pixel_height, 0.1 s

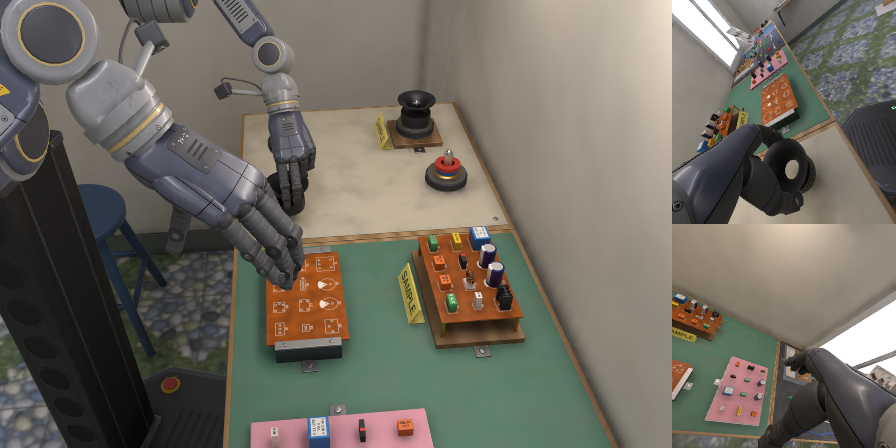R -104 401 452, 0 100 0, 98 0 -21, 96, tips 15 -12 123, 21 106 124, 4 106 125, -13 107 122, -28 104 102. L -106 707 982, -1 100 0, -27 -1 96, 68, tips 15 -9 125, 24 -96 125, 6 -88 125, -10 -41 58, -21 -41 53. Base. Camera 777, -1 63 77, 100 2 0

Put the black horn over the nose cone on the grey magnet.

R231250377 L298169100500481500485t501490500i499508501m500502500r500499498l500499498 B500500500
